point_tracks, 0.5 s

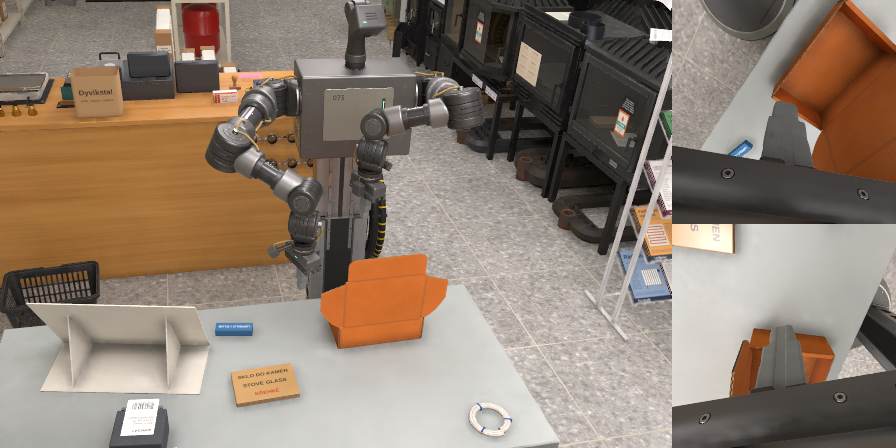R -95 167 1870, -6 82 56, -58 -49 65, 0. L 83 -30 1976, -9 83 55, 58 49 -65, 0. Base. Camera 2162, 4 -85 -52
0: (302.1, 248.5, 1.802)
1: (302.7, 285.1, 1.863)
2: (298.8, 281.2, 1.877)
10: (367.9, 177.5, 1.910)
11: (365.3, 214.5, 1.970)
12: (361.1, 211.3, 1.983)
base: (0.000, 0.000, 0.000)

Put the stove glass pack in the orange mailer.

0: (301.5, 249.5, 1.802)
1: (302.1, 286.0, 1.863)
2: (298.2, 282.1, 1.876)
10: (367.7, 178.3, 1.908)
11: (365.1, 215.3, 1.968)
12: (361.0, 212.0, 1.981)
base: (0.093, -0.007, -0.158)
